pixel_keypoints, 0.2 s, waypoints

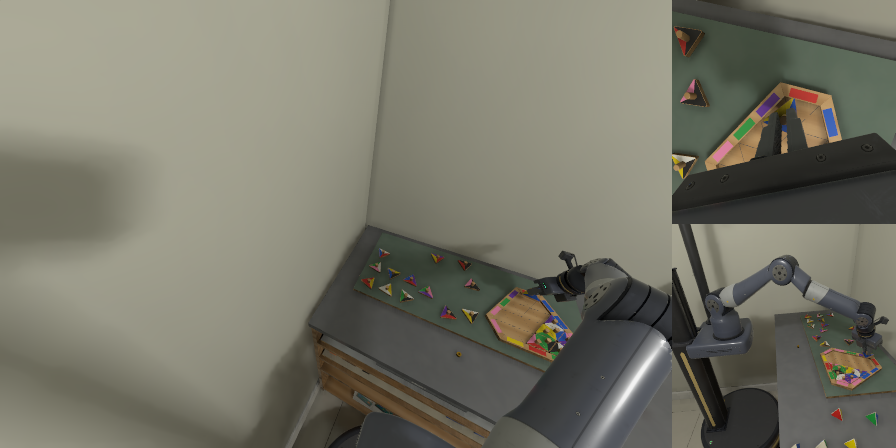R 676 231 783, -3 45 89, 100 -4 6, 10. Base. Camera 768, 0 -75 -66

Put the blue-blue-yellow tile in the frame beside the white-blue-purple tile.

R741599488704610488708608489 B500500500
